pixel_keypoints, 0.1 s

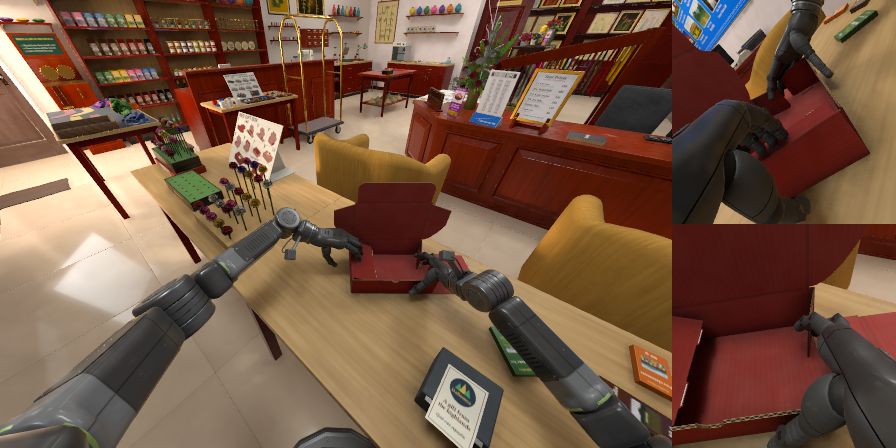R 228 159 673, -62 45 65, 39 -54 75, 96, tips 0 -1 123, 26 130 108, 1 138 105, -13 131 104, -31 125 83. L 31 114 699, 39 70 59, -92 30 25, 65, tips 15 -8 124, 21 -88 126, 4 -88 125, -13 -86 122, -27 -88 109. Base. Head 2 38. Camera 1400, 0 -77 -64

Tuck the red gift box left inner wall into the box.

R611558504571600501576559502t500501500i497501499m503494504r500500500l500500501 L493516504496559502519551506t500500500i500502500m500504501r500500500 B500500500
